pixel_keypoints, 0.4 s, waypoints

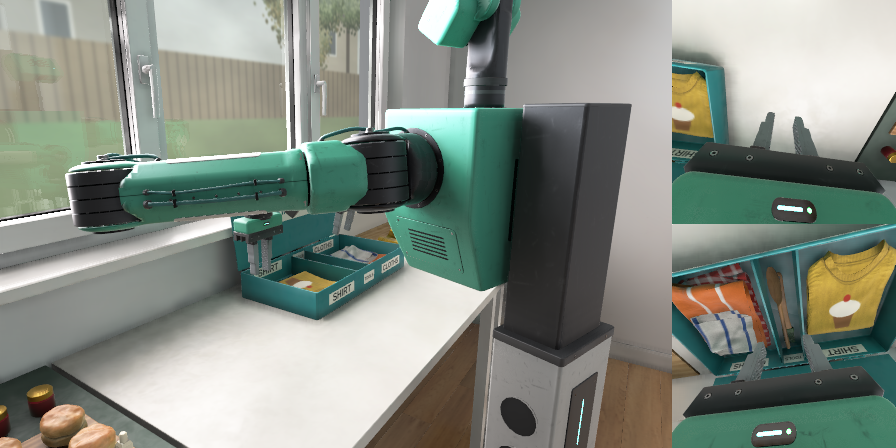R 19 14 1446, -20 91 36, -56 20 -81, 55. L -174 99 1047, 0 97 24, -58 20 -79, 28. Base. Camera 543, 0 -97 -24

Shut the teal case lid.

R512445498510494501495501496 L422487500 B500500500
